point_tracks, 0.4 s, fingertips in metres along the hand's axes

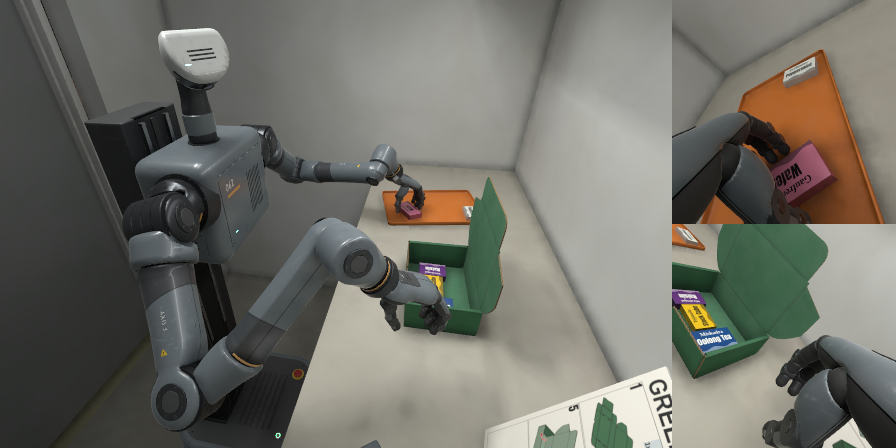R 135 173 620, 11 83 54, 97 -21 13, 40, tips 17 19 124, 26 75 124, 6 75 124, -15 75 121. L 258 -62 1224, 2 85 53, -93 21 -31, 66, tips 17 -5 124, 27 -88 125, 6 -88 125, -16 -88 121. Base. Camera 1483, -3 -85 -53
0: (410.8, 267.9, 0.555)
1: (394.2, 322.6, 0.616)
2: (425.5, 314.5, 0.624)
3 thumb: (0.017, 0.019, 0.124)
4 index: (0.026, 0.075, 0.124)
5 middle: (0.006, 0.075, 0.124)
6 ring: (-0.015, 0.075, 0.121)
10: (410.8, 174.6, 1.161)
11: (396.9, 208.1, 1.211)
12: (417.7, 203.4, 1.237)
13 thumb: (0.017, -0.005, 0.124)
14 index: (0.027, -0.088, 0.125)
15 middle: (0.006, -0.088, 0.125)
16 ring: (-0.016, -0.088, 0.121)
base: (0.000, 0.000, 0.000)

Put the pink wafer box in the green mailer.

0: (410.7, 268.0, 0.555)
1: (394.1, 322.6, 0.616)
2: (425.5, 314.5, 0.624)
3 thumb: (0.017, 0.018, 0.124)
10: (410.2, 178.5, 1.168)
11: (396.5, 211.7, 1.218)
12: (417.3, 206.8, 1.245)
14 index: (0.028, -0.088, 0.125)
